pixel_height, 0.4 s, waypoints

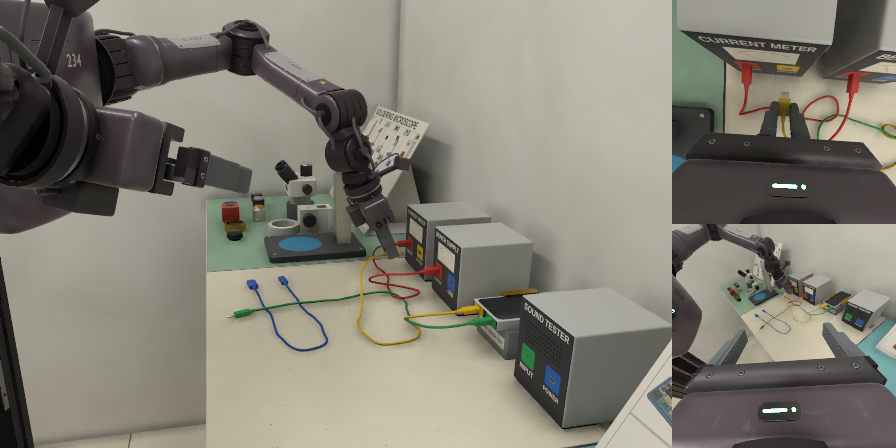R -133 96 464, 33 34 88, 93 7 -37, 110. L 106 371 1033, 40 91 9, 21 1 -98, 16. Base. Camera 433, 0 30 96, 100 0 0

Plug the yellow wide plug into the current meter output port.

R174167337500500500500 L402247063499500499484 B500500500
